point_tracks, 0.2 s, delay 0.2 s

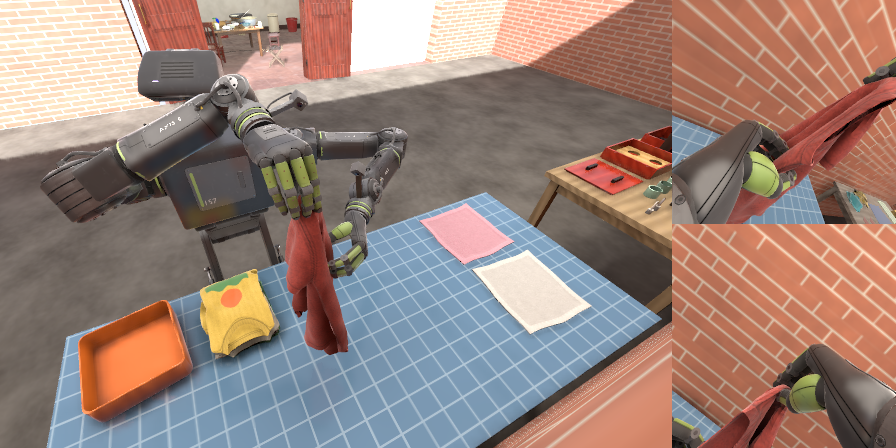R -38 -27 464, 33 92 21, 48 3 -88, 0, tips 15 39 125, 22 50 126, 5 47 126, -13 47 122, -27 49 109. L -27 73 614, -80 51 -30, -58 -56 60, 19, tips 15 -31 124, 21 -66 125, 4 -65 125, -12 -61 122, -27 -63 109. Base. Camera 1607, 0 -74 -68
0: (280.4, 126.8, 0.438)
1: (307.1, 205.0, 0.473)
2: (312.4, 204.7, 0.455)
3: (0.015, 0.039, 0.125)
4: (0.022, 0.050, 0.126)
5: (0.005, 0.047, 0.126)
6: (-0.013, 0.047, 0.122)
7: (-0.027, 0.049, 0.109)
10: (367.7, 228.3, 0.650)
11: (316.2, 253.2, 0.626)
12: (327.0, 265.5, 0.602)
13: (0.015, -0.031, 0.124)
14: (0.021, -0.066, 0.125)
15: (0.004, -0.065, 0.125)
16: (-0.012, -0.061, 0.122)
17: (-0.027, -0.063, 0.109)
base: (0.000, 0.000, 0.000)

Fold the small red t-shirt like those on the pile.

0: (280.4, 126.7, 0.438)
1: (307.1, 204.9, 0.473)
2: (312.4, 204.6, 0.455)
3: (0.019, 0.072, 0.109)
4: (0.019, 0.031, 0.116)
5: (0.005, 0.038, 0.120)
7: (-0.028, 0.050, 0.109)
10: (367.8, 228.2, 0.650)
11: (316.4, 253.3, 0.626)
12: (326.9, 265.3, 0.603)
13: (0.015, -0.032, 0.125)
14: (0.021, -0.065, 0.125)
15: (0.004, -0.064, 0.126)
16: (-0.012, -0.060, 0.122)
17: (-0.027, -0.062, 0.109)
